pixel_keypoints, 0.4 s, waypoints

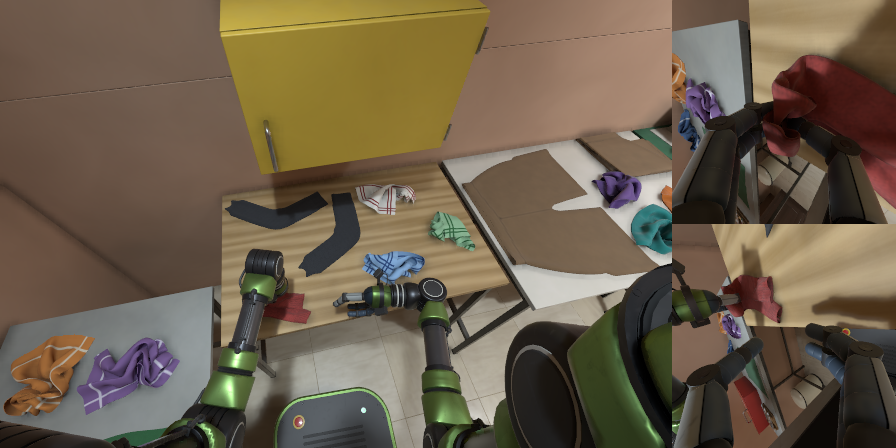R 27 237 827, -77 36 53, 64 46 62, 46, tips 0 -32 146, 12 31 147, -12 31 147. L -248 239 870, -59 56 58, 78 22 58, 5, tips 0 10 143, 12 -13 146, -12 -12 146. Base. Head -9 54. Camera 1678, 0 -58 -81

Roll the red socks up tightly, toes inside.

R544607500502617503514625497t500500500i500501500m500500500 L449595532423617505419616508t500497499i500504498m500504498 B500500500 E500500
